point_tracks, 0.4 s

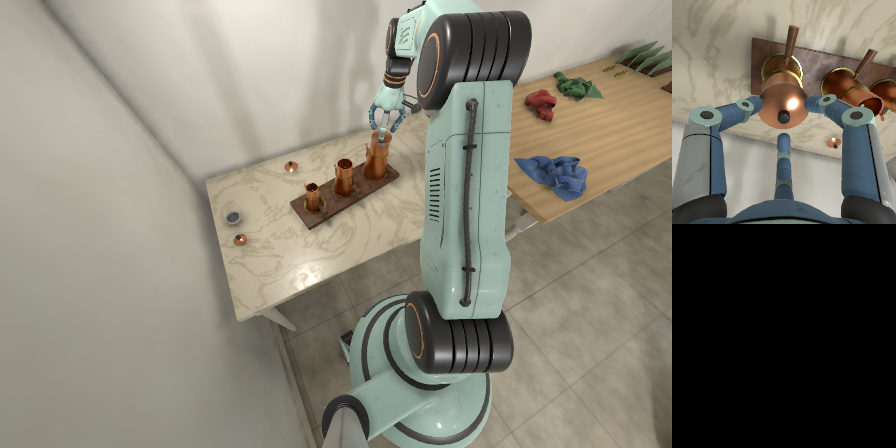R 158 -314 753, -2 53 85, -96 22 -16, 54, tips 0 -36 146, 30 17 146, -30 17 146. Base. Camera 701, 0 -51 -86
0: (390.2, 92.9, 0.651)
1: (392.2, 127.8, 0.759)
2: (371.6, 131.1, 0.747)
3: (0.000, -0.036, 0.146)
4: (0.030, 0.017, 0.146)
5: (-0.030, 0.017, 0.146)
base: (0.000, 0.000, 0.000)

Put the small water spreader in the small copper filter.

0: (391.7, 87.8, 0.639)
1: (394.1, 123.9, 0.747)
2: (372.1, 127.4, 0.735)
3: (0.000, -0.037, 0.146)
4: (0.032, 0.019, 0.146)
5: (-0.033, 0.019, 0.146)
